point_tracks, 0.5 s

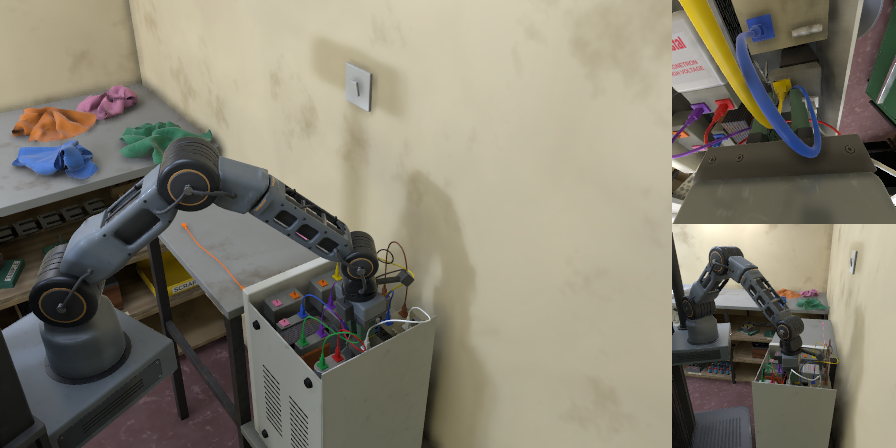R 52 210 1315, 6 80 59, 57 46 -68, 18. Camera 968, 1 -84 -55
0: (358.5, 282.9, 1.244)
1: (355.3, 322.5, 1.328)
2: (366.5, 333.1, 1.302)

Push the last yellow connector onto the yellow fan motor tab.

0: (356.0, 257.8, 1.204)
1: (352.7, 300.2, 1.288)
2: (364.4, 310.7, 1.263)
